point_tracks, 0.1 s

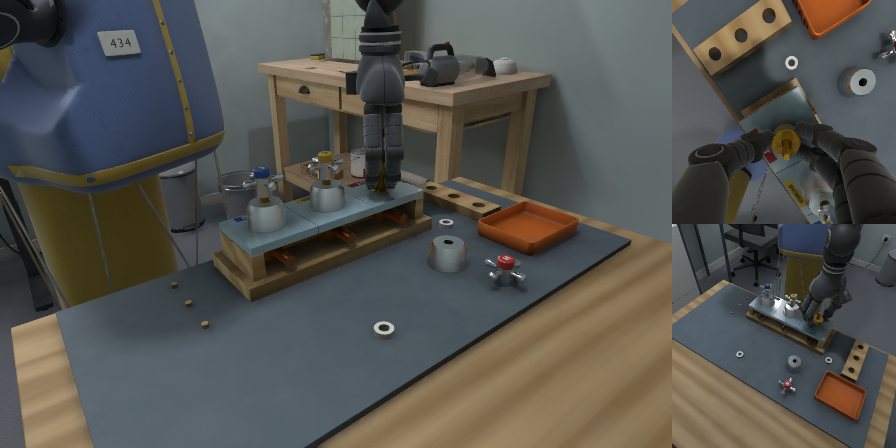R 69 -84 723, 4 90 43, 3 43 -90, 24, tips 0 -23 176, 15 23 178, -15 23 177. Camera 1165, -3 -90 -43
0: (378.8, 92.9, 0.672)
1: (376.9, 165.9, 0.743)
2: (380.0, 174.9, 0.704)
3: (0.000, -0.023, 0.176)
4: (0.015, 0.023, 0.178)
5: (-0.015, 0.023, 0.177)

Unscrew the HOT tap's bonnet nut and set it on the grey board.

0: (377.8, 91.8, 0.670)
1: (372.6, 166.9, 0.734)
2: (382.5, 171.9, 0.710)
3: (0.000, 0.000, 0.166)
4: (0.015, 0.006, 0.171)
5: (-0.015, 0.006, 0.171)
